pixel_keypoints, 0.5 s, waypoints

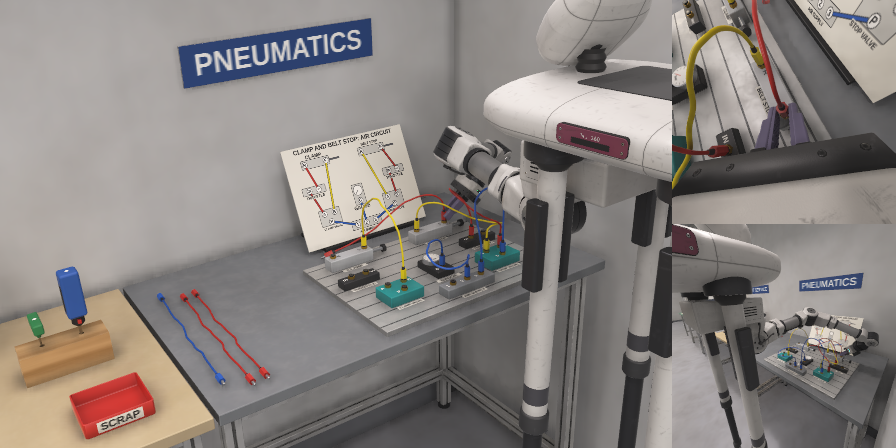R 323 -30 2112, -63 77 12, -28 -36 89, 14. Base. Camera 892, -6 -92 -39

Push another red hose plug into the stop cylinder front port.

R636435500612487497605478503 B500500500
